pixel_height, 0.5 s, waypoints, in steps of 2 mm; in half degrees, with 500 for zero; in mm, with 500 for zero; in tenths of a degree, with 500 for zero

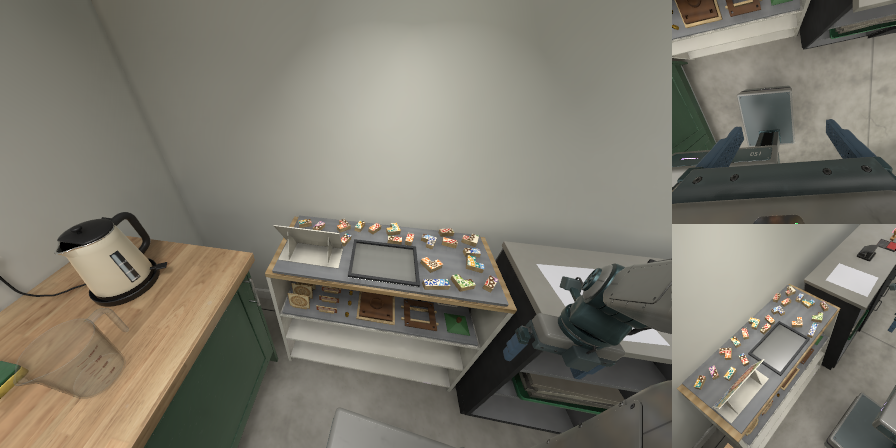R 412 519 210, 0 100 0, 96 0 -28, 110. Base. Camera 1555, 0 62 78, 100 0 0

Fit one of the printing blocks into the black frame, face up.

R542361518 B524503657
